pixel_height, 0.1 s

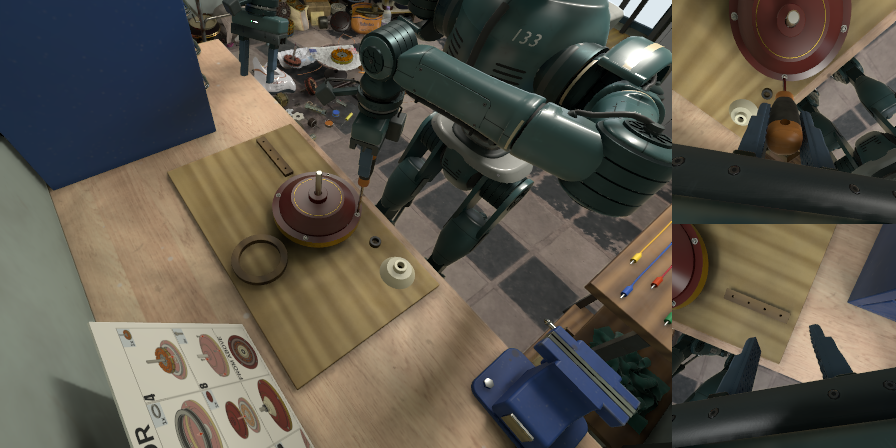R -144 474 738, -12 94 -33, -94 0 34, 54. L 93 455 454, 2 100 -1, 37 0 93, 30. Base. Camera 667, 6 82 57, 100 -8 0

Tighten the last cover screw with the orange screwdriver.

L367162212500447500489 B500500500
